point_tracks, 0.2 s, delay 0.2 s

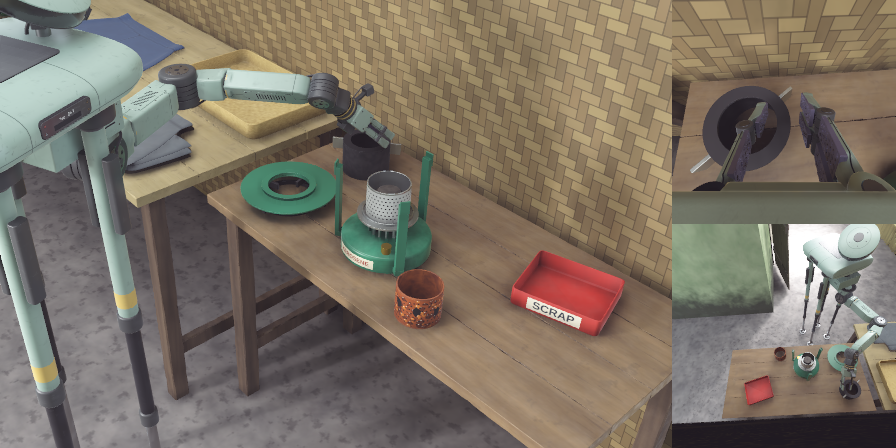R 115 -237 2125, 59 34 73, 57 45 -68, 41. Base. Camera 1901, 2 -82 -58
0: (352.3, 113.2, 2.037)
1: (371.6, 129.0, 2.146)
2: (385.7, 137.8, 2.104)
base: (0.000, 0.000, 0.000)

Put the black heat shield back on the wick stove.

0: (352.0, 127.6, 2.061)
1: (374.3, 144.6, 2.159)
2: (381.6, 149.3, 2.137)
